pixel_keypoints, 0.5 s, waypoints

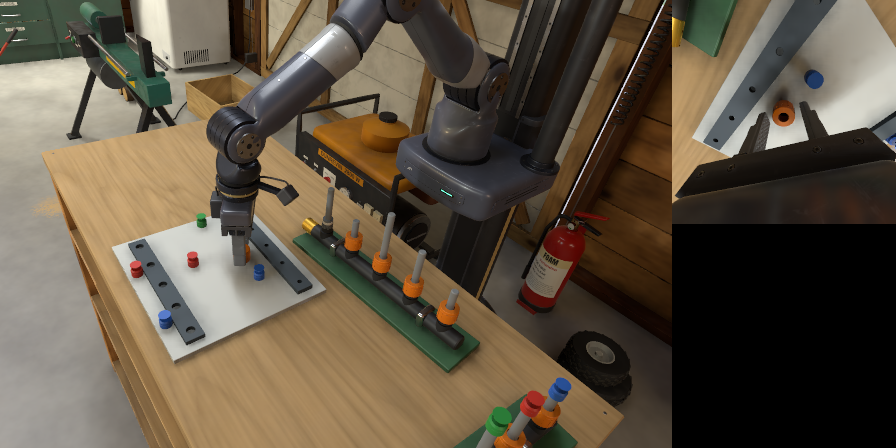R -169 44 821, -9 79 61, 6 61 -79, 46. Base. Camera 577, 10 -79 -60

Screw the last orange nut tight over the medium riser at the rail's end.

R403454504406531484404545523 B500500500
